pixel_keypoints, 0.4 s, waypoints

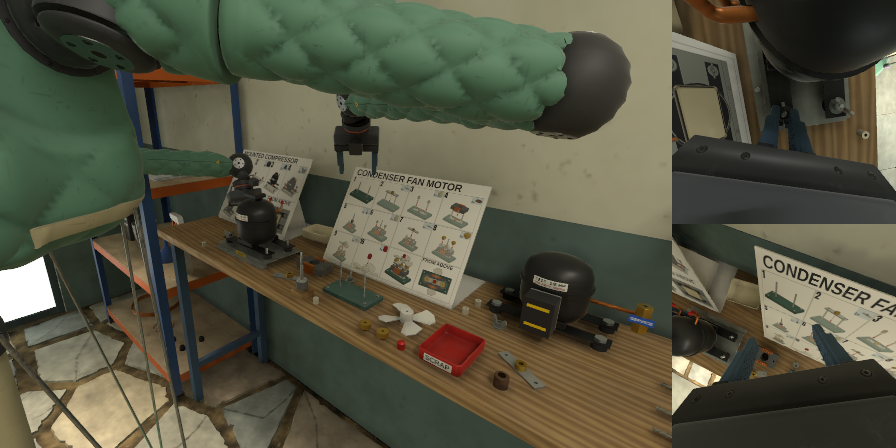R 59 -149 1015, 7 68 73, 99 4 -13, 76. L -296 3 1292, 17 98 -3, -89 14 -43, 13. Base. Camera 459, 0 -95 -31

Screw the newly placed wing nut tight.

R519359500 L411448503411500504417499497 B500500500
